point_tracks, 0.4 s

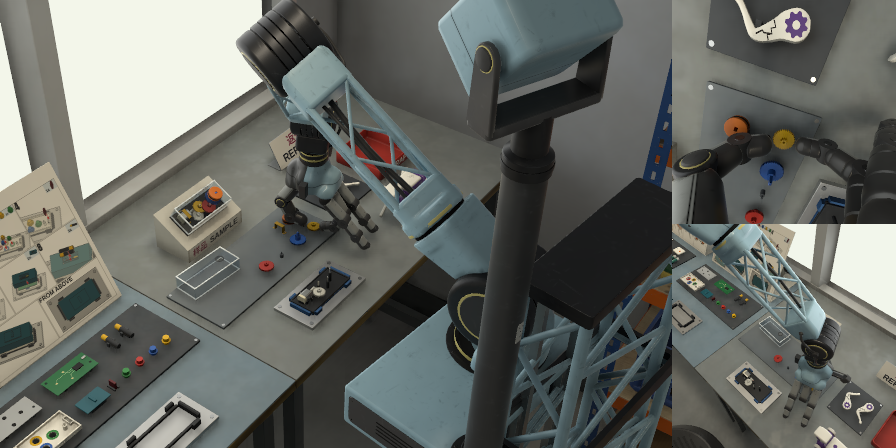R -48 4 2246, -2 77 63, 94 24 -26, 27, tips 0 -26 158, 30 122 159, 0 24 160, -30 125 157. Camera 2237, 1 -78 -63
0: (312.7, 179.8, 2.170)
1: (302.2, 222.3, 2.252)
2: (322.8, 227.5, 2.240)
3: (0.000, -0.026, 0.158)
4: (0.030, 0.122, 0.159)
5: (0.000, 0.024, 0.160)
6: (-0.030, 0.125, 0.157)

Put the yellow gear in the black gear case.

0: (312.8, 180.4, 2.171)
1: (303.8, 223.3, 2.252)
2: (321.1, 227.7, 2.242)
3: (0.000, -0.021, 0.158)
4: (0.030, 0.125, 0.157)
5: (0.000, 0.019, 0.160)
